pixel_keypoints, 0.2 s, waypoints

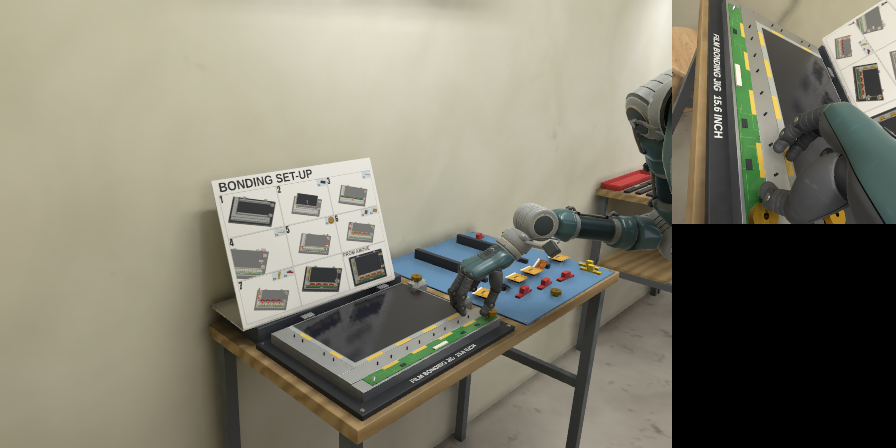R 289 178 1150, -14 96 26, -97 -7 -24, 32, tips 20 26 123, 24 74 125, 6 74 125, -10 40 66, -21 39 60. Base. Camera 565, 1 -95 -30

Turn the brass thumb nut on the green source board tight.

R649543511650623511625621510t491495501i500500500m500499500r500501500l500500499 B500500500
